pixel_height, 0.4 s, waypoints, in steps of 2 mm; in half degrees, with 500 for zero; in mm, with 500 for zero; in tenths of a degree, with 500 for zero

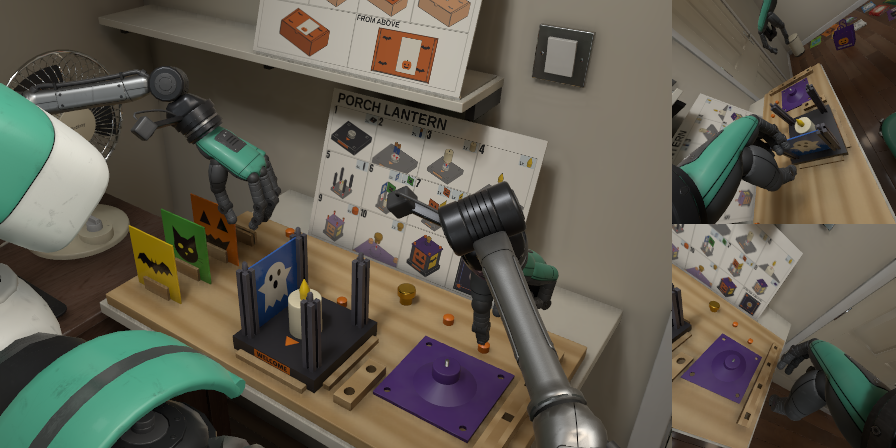R 187 510 621, 0 100 0, 63 0 77, 40, tips 15 19 124, 24 74 126, 7 74 125, -10 40 66, -21 40 59. L -142 515 872, 2 100 -1, -94 2 34, 23, tips 15 -28 125, 21 -66 125, 4 -66 125, -13 -67 122, -28 -68 109. Base. Camera 1556, 0 52 86, 100 0 0

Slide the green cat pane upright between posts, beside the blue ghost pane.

R494320523500500500501t500500500i500500500m500500500r500500500l500500500 L213208512499432501499t500500500i500500500m500500500r500500500l500500500 B500500500
